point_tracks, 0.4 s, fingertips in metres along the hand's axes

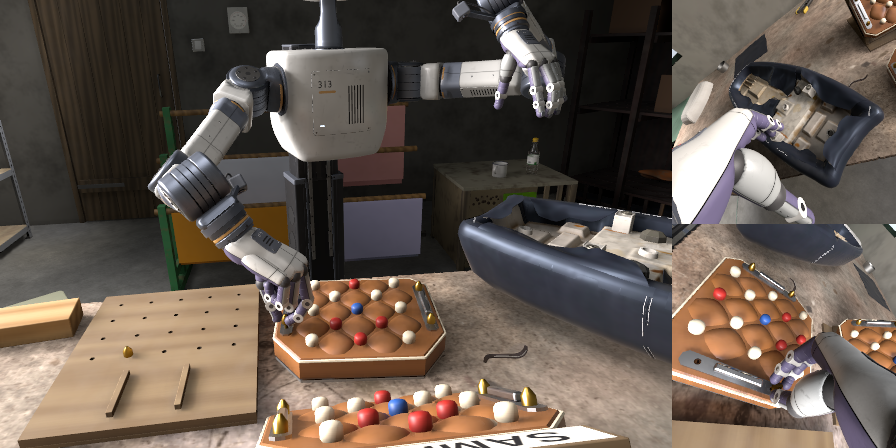R -75 131 693, 3 93 36, 98 4 -17, 4, tips 15 37 125, 25 55 126, 7 57 125, -10 42 59, -22 40 54. L 346 -221 893, 2 93 36, -38 -33 86, 96, tips 15 12 123, 21 -106 124, 4 -106 125, -13 -107 122, -28 -104 102. Base. Camera 436, -2 -93 -36
0: (277.6, 236.6, 0.650)
1: (275.5, 311.8, 0.695)
2: (291.4, 312.9, 0.691)
3 thumb: (0.015, 0.037, 0.125)
4 index: (0.025, 0.055, 0.126)
5 middle: (0.007, 0.057, 0.125)
6 ring: (-0.010, 0.042, 0.059)
7 little: (-0.022, 0.040, 0.054)
10: (526.8, 37.0, 0.849)
11: (498.1, 102.2, 0.943)
12: (542.4, 109.2, 0.842)
13 thumb: (0.015, 0.012, 0.123)
14 index: (0.021, -0.106, 0.124)
15 middle: (0.004, -0.106, 0.125)
16 ring: (-0.013, -0.107, 0.122)
17 little: (-0.028, -0.104, 0.102)
base: (0.000, 0.000, 0.000)

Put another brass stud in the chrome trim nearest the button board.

0: (278.0, 243.1, 0.653)
1: (277.2, 317.6, 0.698)
2: (290.4, 318.6, 0.695)
3 thumb: (0.016, 0.046, 0.123)
4 index: (0.023, 0.050, 0.124)
5 middle: (0.006, 0.053, 0.123)
7 little: (-0.021, 0.040, 0.054)
10: (527.0, 37.1, 0.849)
11: (498.2, 102.3, 0.943)
12: (542.6, 109.3, 0.842)
